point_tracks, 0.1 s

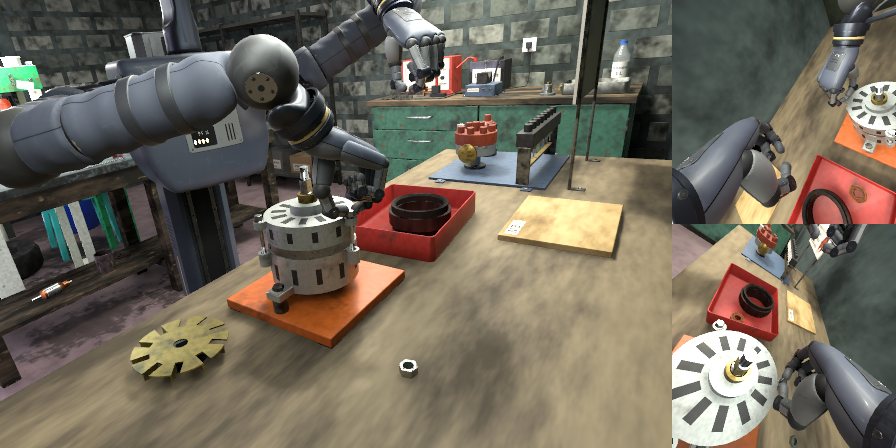R 21 -7 566, 9 93 37, 83 -28 49, 0, tips 19 37 106, 18 57 108, 7 43 66, -10 40 59, -21 40 54. L 119 -207 680, 10 93 36, -39 -30 87, 6, tips 18 -32 106, 18 -62 108, 7 -44 74, -10 -40 66, -21 -39 60. Camera 345, -9 -92 -37
0: (343.5, 127.6, 0.522)
1: (344.9, 219.6, 0.561)
2: (356.9, 215.6, 0.571)
3: (0.019, 0.037, 0.106)
4: (0.018, 0.057, 0.108)
5: (0.007, 0.043, 0.066)
6: (-0.010, 0.040, 0.059)
7: (-0.021, 0.040, 0.054)
10: (405.8, 12.8, 0.636)
11: (404.1, 94.7, 0.692)
12: (412.8, 95.3, 0.669)
13: (0.018, -0.032, 0.106)
14: (0.018, -0.062, 0.108)
15: (0.007, -0.044, 0.074)
16: (-0.010, -0.040, 0.066)
17: (-0.021, -0.039, 0.060)

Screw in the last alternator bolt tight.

0: (342.2, 128.0, 0.521)
1: (342.8, 219.2, 0.563)
2: (356.9, 216.5, 0.568)
3: (0.020, 0.054, 0.094)
4: (0.023, 0.038, 0.095)
5: (0.007, 0.043, 0.064)
6: (-0.010, 0.041, 0.058)
7: (-0.021, 0.041, 0.053)
10: (405.9, 12.9, 0.636)
11: (404.2, 94.8, 0.691)
12: (412.8, 95.4, 0.669)
13: (0.018, -0.032, 0.107)
15: (0.007, -0.044, 0.073)
